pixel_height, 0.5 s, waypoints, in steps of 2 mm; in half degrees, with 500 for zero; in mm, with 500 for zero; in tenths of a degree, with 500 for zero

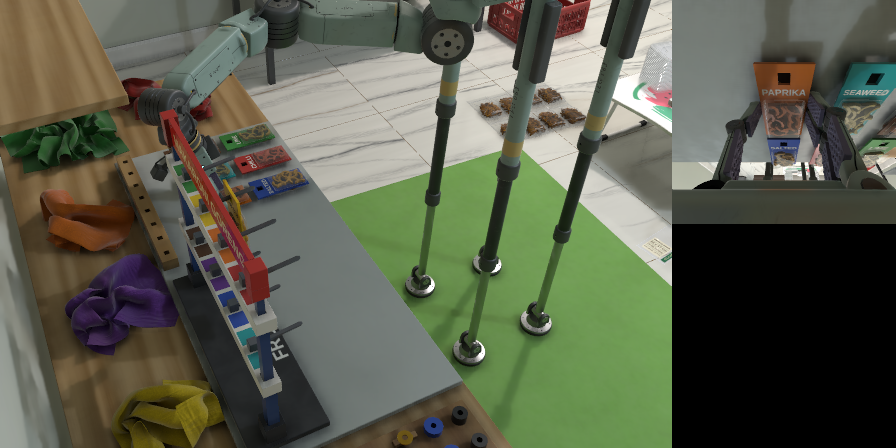R -240 941 1099, 26 96 13, -45 0 90, 57. Base. Camera 1742, 0 68 73, 100 0 0

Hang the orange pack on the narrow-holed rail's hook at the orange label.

R216193404500500501495 B500501500
